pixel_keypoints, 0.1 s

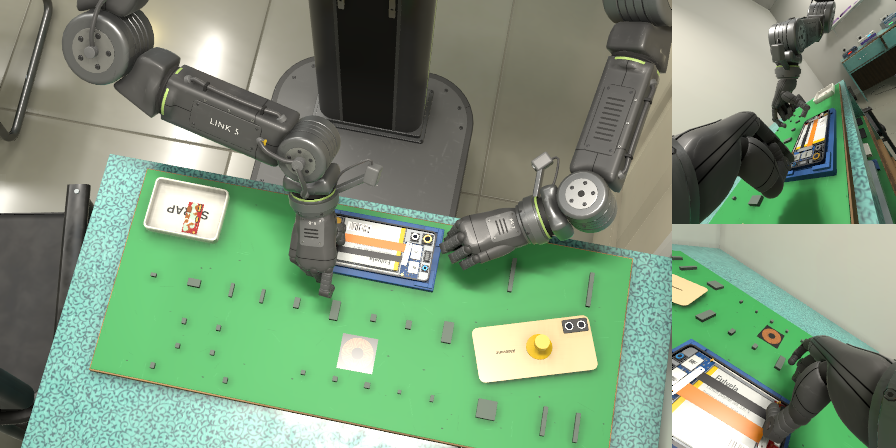R 2 59 1476, 25 36 90, -20 93 -31, 38, tips 12 5 93, 12 74 93, 5 37 62, -8 34 56, -18 33 50. L 156 29 1467, -48 34 81, 84 -9 54, 0, tips 17 -37 67, 14 -40 104, 5 -36 63, -8 -34 55, -19 -33 50. Base. Camera 1462, -3 -33 -94

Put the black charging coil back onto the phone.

R484596482507607484500662485t501502500i501497500m500500500r500500500l500500500 L663485500617530500606532500t500500500i500500500m500500500r500500500l500500501 B500500500
